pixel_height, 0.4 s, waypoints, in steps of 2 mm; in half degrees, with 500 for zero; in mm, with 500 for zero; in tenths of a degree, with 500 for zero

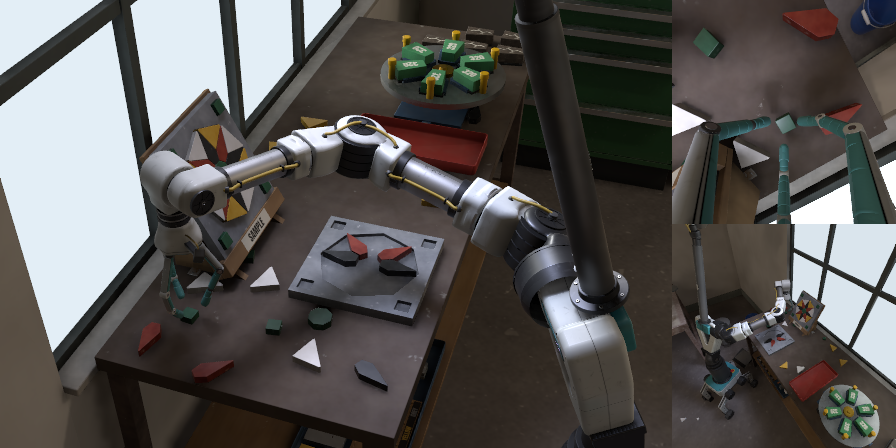R -293 1135 1225, 0 100 0, -99 0 -10, 46, tips 0 -30 199, 26 15 199, -26 15 199. Base. Camera 1974, -1 61 79, 100 1 0

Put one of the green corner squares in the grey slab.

R189310408500501500500t500500500i500500500m500499500 B500500500
